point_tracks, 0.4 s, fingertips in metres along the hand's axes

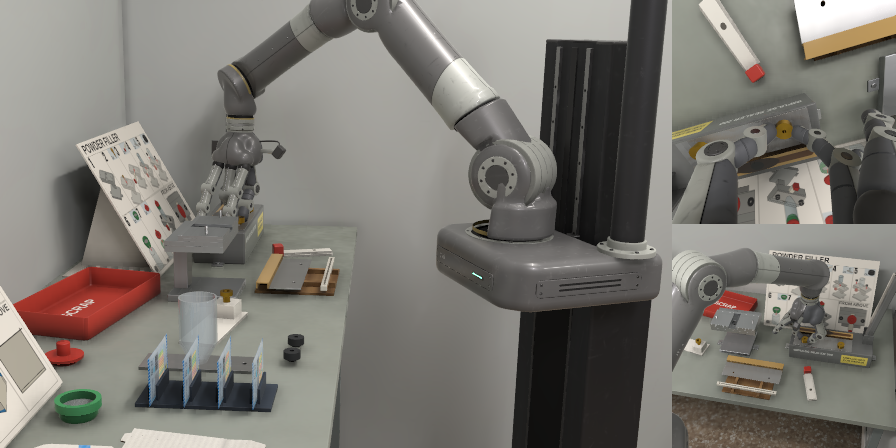R -209 -24 1873, -4 98 18, -37 15 -92, 19, tips 0 -22 175, 30 107 170, 0 20 177, -30 107 170. Base. Camera 493, 2 -98 -22
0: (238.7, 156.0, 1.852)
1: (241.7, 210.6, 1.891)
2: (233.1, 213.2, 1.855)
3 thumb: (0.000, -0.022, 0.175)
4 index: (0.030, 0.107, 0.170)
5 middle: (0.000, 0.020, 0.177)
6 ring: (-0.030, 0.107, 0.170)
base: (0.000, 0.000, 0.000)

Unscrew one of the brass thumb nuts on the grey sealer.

0: (238.1, 155.7, 1.852)
1: (241.3, 210.3, 1.891)
2: (233.4, 213.0, 1.854)
3 thumb: (0.000, -0.023, 0.175)
4 index: (0.030, 0.111, 0.168)
5 middle: (0.000, 0.022, 0.177)
6 ring: (-0.030, 0.110, 0.168)
